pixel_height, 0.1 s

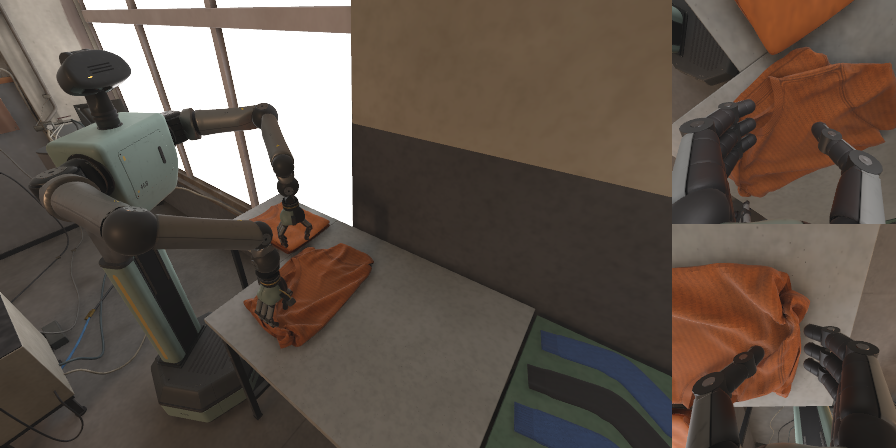R -216 818 648, 0 100 1, -60 1 -80, 46, tips 0 -32 145, 23 31 146, 0 31 146, -23 31 147. L -186 772 965, 1 100 0, 97 -1 23, 65, tips 0 42 145, 23 -41 147, 0 -41 147, -23 -41 147. Base. Camera 924, -2 59 81, 100 4 0

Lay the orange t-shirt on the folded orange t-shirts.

R277311107500500500500t500500500i500501500m500500500r500500500 L296242133500500500501t500500500i500500500m500500500r500500500 B500500500
